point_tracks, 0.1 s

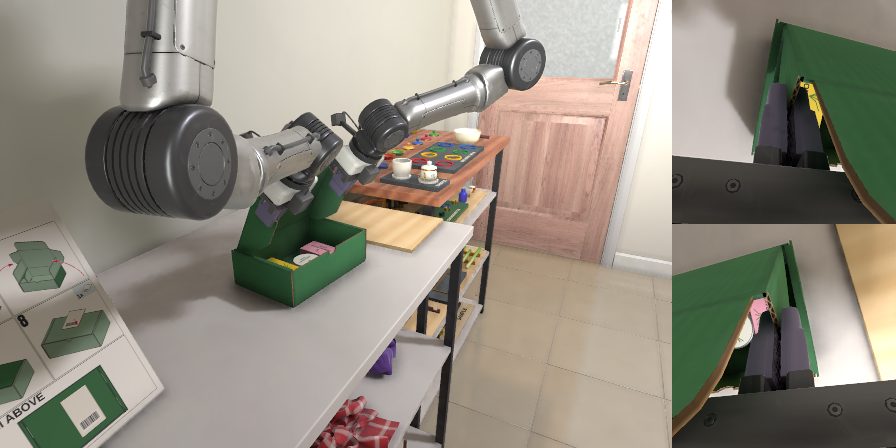R 7 -81 978, -47 60 65, 65 -26 71, 2. L -121 -18 826, -48 61 63, 56 -33 76, 2. Base. Camera 457, -1 -93 -37
0: (367.7, 144.4, 0.900)
1: (334.9, 185.8, 0.970)
2: (341.8, 183.6, 0.986)
10: (296.3, 166.7, 0.750)
11: (271.3, 211.1, 0.834)
12: (262.9, 215.2, 0.817)
base: (0.000, 0.000, 0.000)

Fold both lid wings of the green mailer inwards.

0: (380.2, 161.8, 0.895)
1: (340.5, 195.0, 0.968)
2: (347.9, 192.4, 0.986)
10: (310.5, 189.5, 0.744)
11: (278.2, 222.4, 0.832)
12: (268.7, 227.2, 0.814)
